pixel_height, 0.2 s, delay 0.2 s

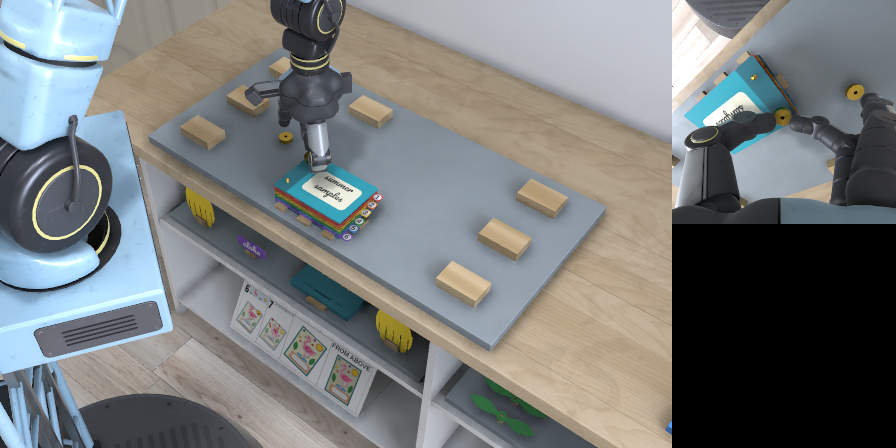R -43 902 1018, 0 100 -3, -21 3 98, 15, tips 0 -22 158, 30 106 171, 0 17 160, -30 114 166. Camera 973, 0 72 69, 100 0 0

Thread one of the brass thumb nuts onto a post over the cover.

R313156070500610494485t500503498i500500500m500496499r500500500
